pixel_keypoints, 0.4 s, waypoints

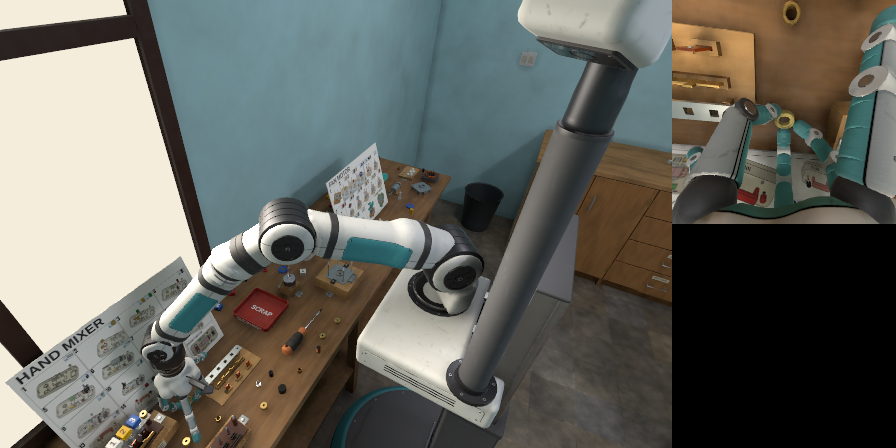R -392 459 947, -2 80 60, -98 11 -18, 23, tips 0 -19 147, 112 -37 130, 12 17 147, -12 15 147, -113 -37 129. Base. Camera 958, 2 -80 -60

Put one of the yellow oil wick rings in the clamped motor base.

R340721500357757499346760502t500503498i498501502m499499499r502498498l502501503
